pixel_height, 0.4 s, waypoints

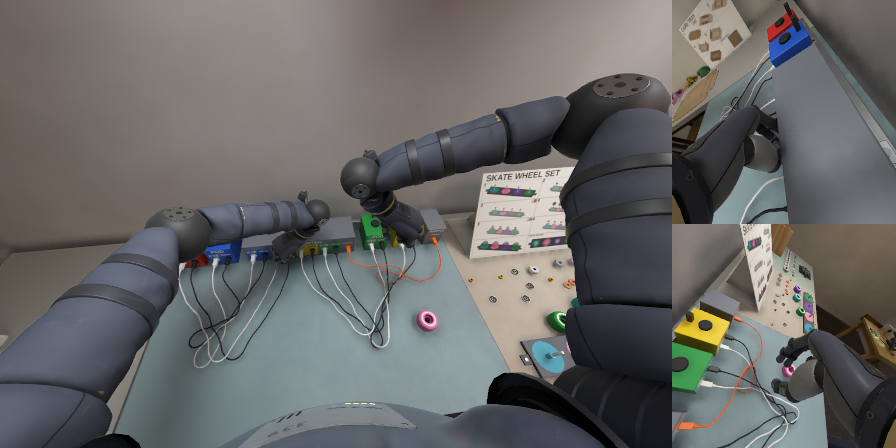R 151 447 334, 1 100 5, 99 0 -11, 25, tips 15 27 125, 24 67 125, 6 67 125, -10 41 66, -22 40 59. L -157 635 398, -1 100 4, 95 -1 31, 4, tips 9 -38 123, 24 -57 126, 0 -58 126, -10 -42 56, -22 -42 51. Base. Head -7 50. Camera 679, 0 77 64, 100 0 0

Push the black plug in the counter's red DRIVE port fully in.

R396236232500500500501t500500500i500501500r500500500l500500500 L288254045500500500509t506510501i500491500m506492499r500502508l500501506 B500500501
